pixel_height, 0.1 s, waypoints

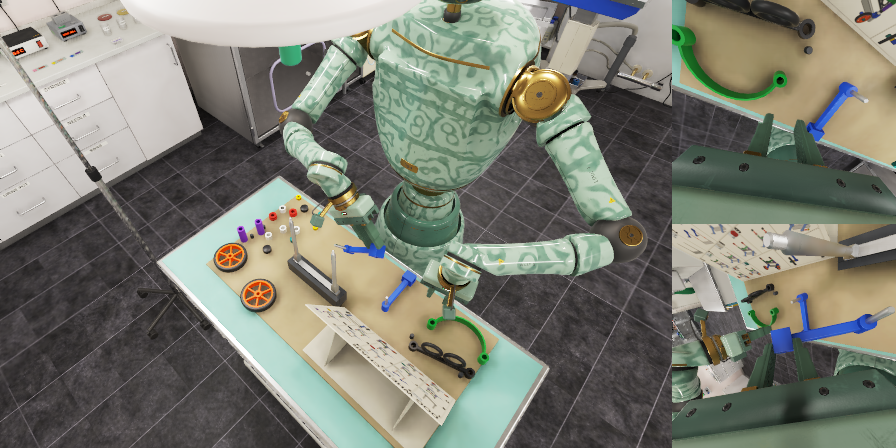R 72 757 541, 50 77 -39, -60 64 49, 26. L 230 863 455, -4 99 16, -88 -11 46, 30. Base. Camera 958, -2 78 62, 100 2 0

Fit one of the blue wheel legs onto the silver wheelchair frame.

R355233219516524479474 L420283085520516479500 B500500499
